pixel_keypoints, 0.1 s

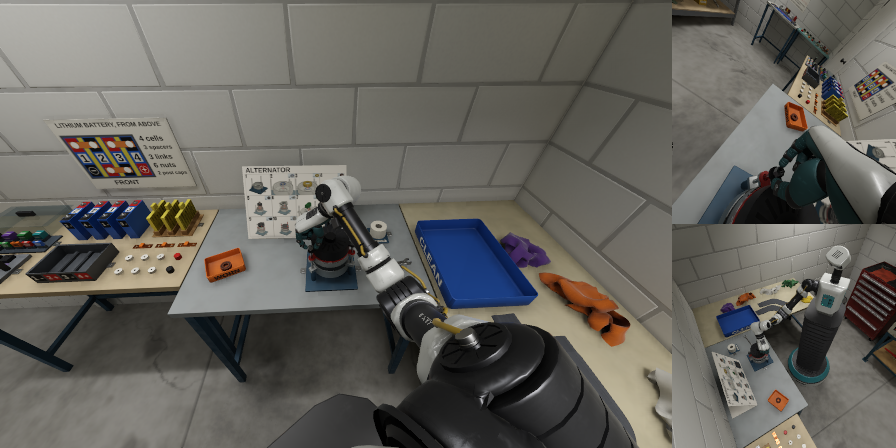R -80 68 754, 1 75 66, -100 1 0, 8, tips 15 30 124, 15 63 125, 7 43 74, -9 40 64, -21 39 59. Base. Head -37 41. Camera 733, 0 -75 -66

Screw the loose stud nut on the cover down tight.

R470487498476530501470532496t500500500i500500500m500500500r500500501l500500500 B500500500
